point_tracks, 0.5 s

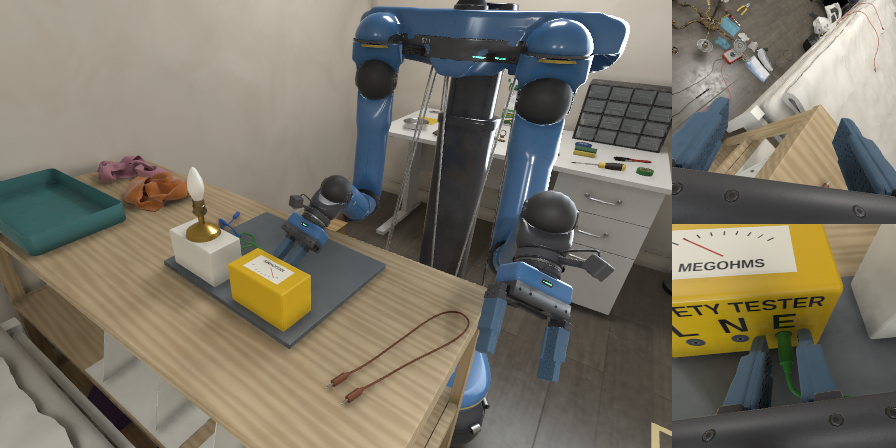R -128 97 894, -58 79 -19, -77 -46 44, 26. L 247 182 534, -36 88 -31, -89 -42 -18, 94. Base. Camera 590, 2 -87 -49
0: (310.0, 223.8, 0.917)
1: (285.9, 270.6, 0.884)
2: (271.7, 260.5, 0.904)
10: (534.2, 275.7, 0.572)
11: (482.3, 341.5, 0.524)
12: (550.0, 372.1, 0.544)
base: (0.000, 0.000, 0.000)

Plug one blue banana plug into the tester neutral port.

0: (316.3, 209.7, 0.913)
1: (290.8, 255.6, 0.882)
2: (277.1, 245.3, 0.904)
10: (534.1, 275.9, 0.572)
11: (482.1, 341.7, 0.524)
12: (549.9, 372.2, 0.544)
